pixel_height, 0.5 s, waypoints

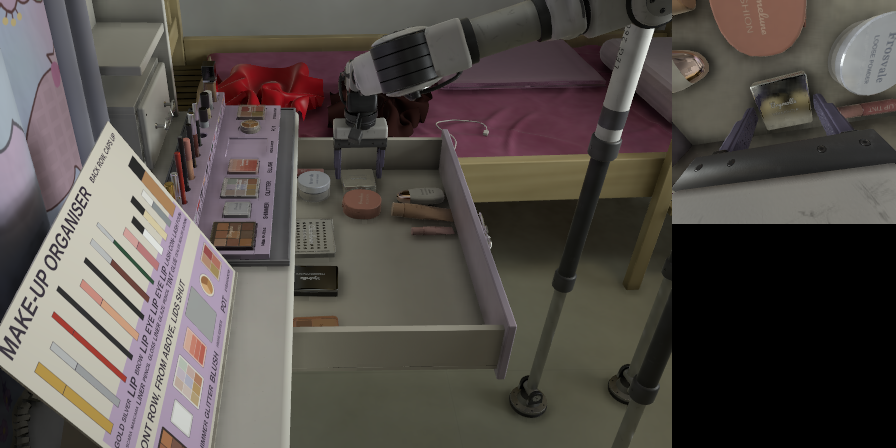R 61 775 1283, 0 100 -1, -100 0 -7, 78. Base. Camera 804, 1 58 81, 100 -2 0

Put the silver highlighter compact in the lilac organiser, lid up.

R357178010500500500500
